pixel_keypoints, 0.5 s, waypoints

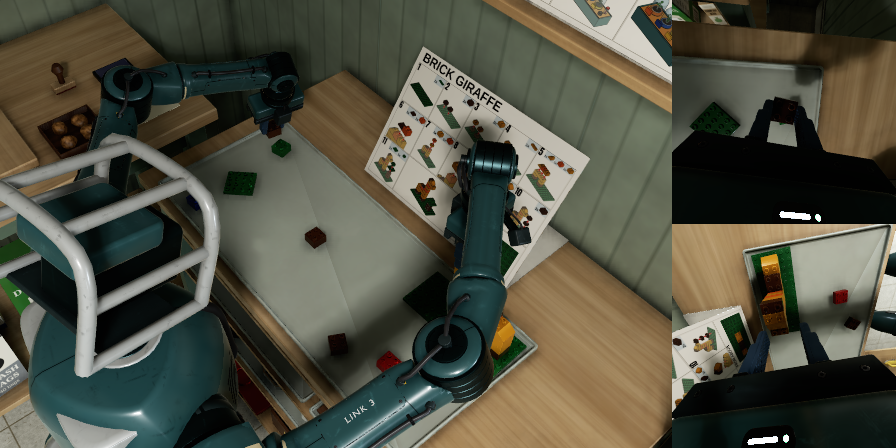R 222 50 1159, 1 65 76, -73 53 -44, 43. L -142 -219 1567, -16 37 91, 88 -37 31, 30. Base. Camera 1140, -1 -64 -77

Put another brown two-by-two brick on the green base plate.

R593493509601547508583587502 L465356455476396454466395465 B500500500
